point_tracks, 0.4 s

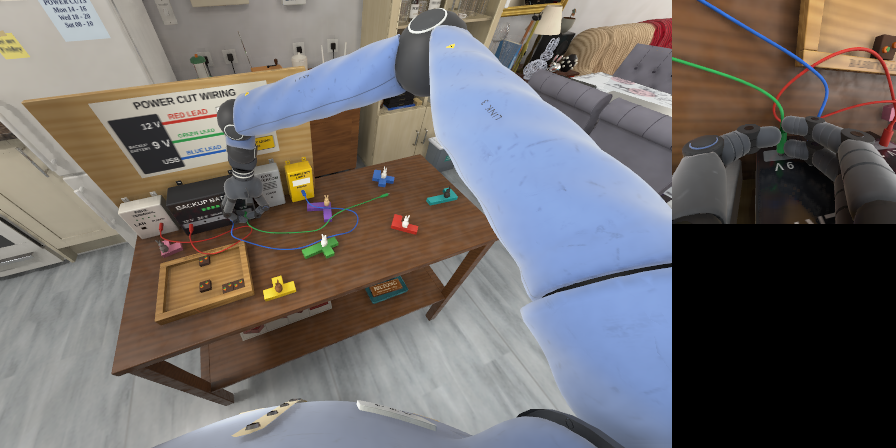R -308 -21 853, -22 68 70, -91 12 -40, 1, tips 0 -15 159, 15 7 161, -15 11 160. Base. Head 2 48. Camera 676, 0 -66 -75
0: (243.3, 189.7, 0.769)
1: (247.9, 216.6, 0.857)
2: (241.4, 217.3, 0.849)
3: (0.000, -0.015, 0.159)
4: (0.015, 0.007, 0.161)
5: (-0.015, 0.011, 0.160)
base: (0.000, 0.000, 0.000)
head: (0.028, 0.846)

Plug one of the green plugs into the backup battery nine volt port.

0: (242.8, 186.7, 0.777)
1: (247.3, 213.7, 0.865)
2: (241.1, 214.3, 0.857)
3: (0.000, 0.002, 0.149)
4: (0.015, -0.007, 0.152)
5: (-0.015, -0.003, 0.153)
